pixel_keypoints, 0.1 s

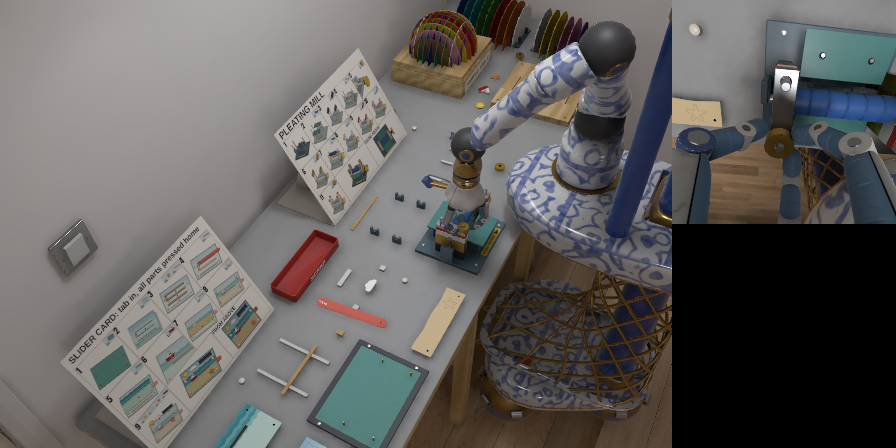R 302 4 1553, 9 68 73, 82 -47 33, 25, tips 0 -26 145, 13 10 144, -11 16 144. Base. Camera 1290, -9 -67 -73

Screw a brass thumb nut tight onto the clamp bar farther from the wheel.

R627446499619506500631495498t500501500i500499499m499497500
